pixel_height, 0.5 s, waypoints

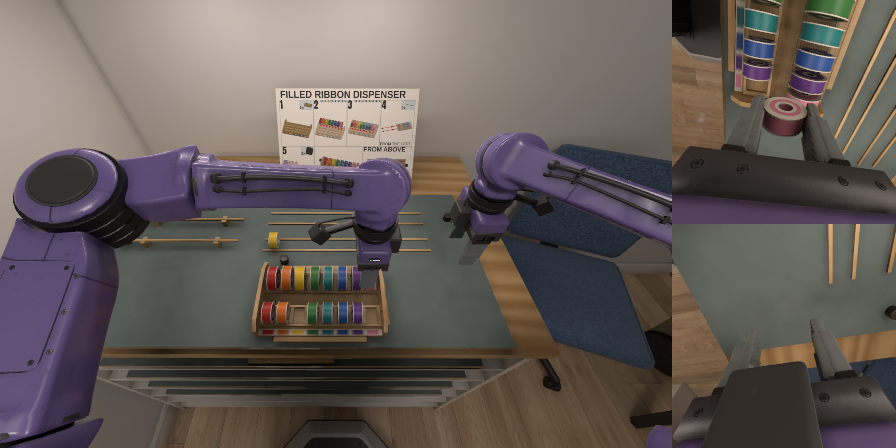R 259 448 338, 0 100 -1, 0 1 100, 57. L 59 450 281, 0 100 1, 0 -1 100, 42. Base. Camera 593, 0 75 66, 100 0 0

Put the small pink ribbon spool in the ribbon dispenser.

R460245146 L372310055499500500490 B500500500
